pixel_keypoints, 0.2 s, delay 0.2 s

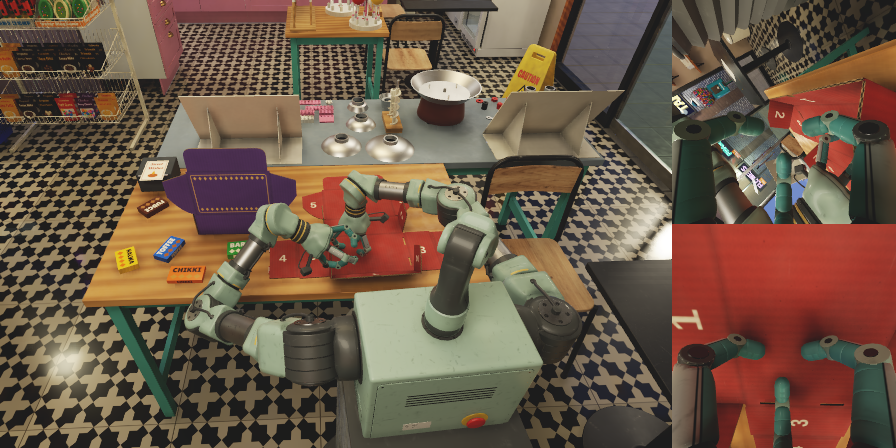R 53 73 1380, -2 74 68, -39 62 -68, 45, tips 0 -31 133, 25 14 132, -28 14 133. L 46 87 1188, 84 41 35, -54 63 56, 45, tips 0 30 132, 27 -16 133, -27 -15 133. Base. Camera 985, 1 -74 -67

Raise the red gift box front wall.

R518495505521527506512550501t500500501i503503503m500504502 L477507519507545520522521517t500502500i500500500m499500501 B500500500
